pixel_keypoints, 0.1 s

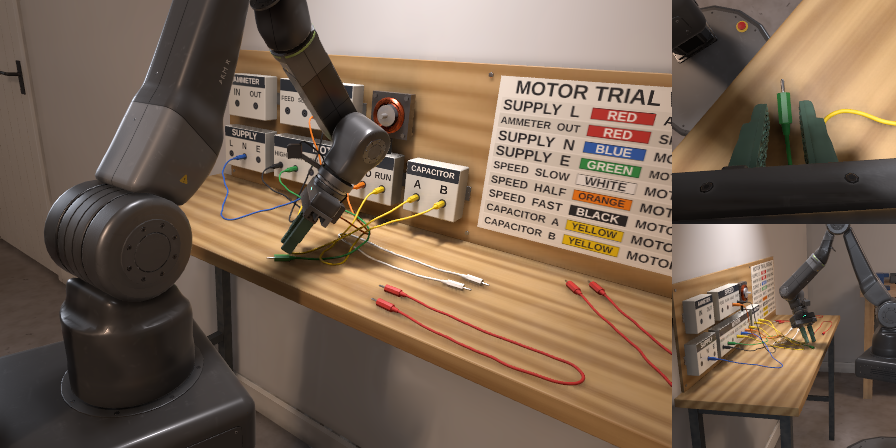R -85 34 861, -59 78 22, -12 -35 93, 24. Base. Camera 1187, 5 -94 -34

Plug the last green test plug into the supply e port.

R487464509449547507448533507 B500500500
